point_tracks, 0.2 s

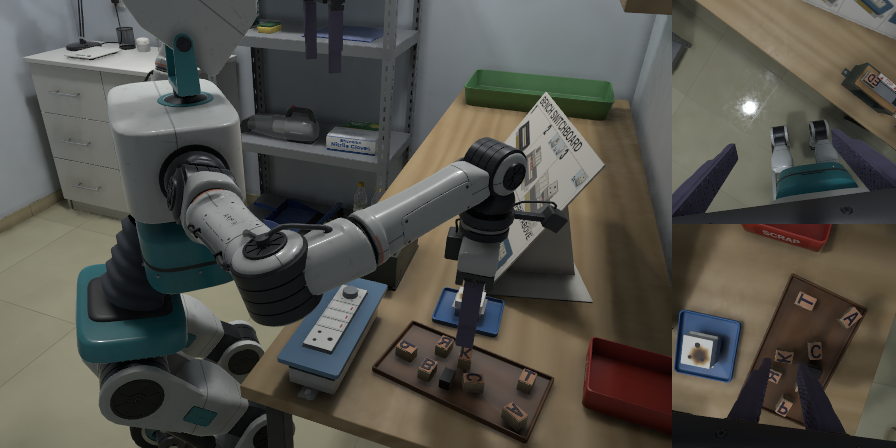R 193 154 799, -1 87 49, -31 47 -83, 36. L -29 -345 1142, -1 87 49, 38 45 -81, 128. Base. Camera 595, 1 -87 -49
0: (477.3, 259.4, 0.740)
1: (467.9, 316.1, 0.823)
2: (463.6, 339.8, 0.776)
10: (321.0, -2.7, 1.084)
11: (334.7, 66.4, 1.082)
12: (309.5, 51.7, 1.202)
base: (0.000, 0.000, 0.000)

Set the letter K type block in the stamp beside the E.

0: (475.8, 262.9, 0.744)
1: (467.7, 319.4, 0.825)
2: (463.0, 343.1, 0.779)
10: (321.0, -2.7, 1.084)
11: (334.7, 66.4, 1.082)
12: (309.4, 51.7, 1.202)
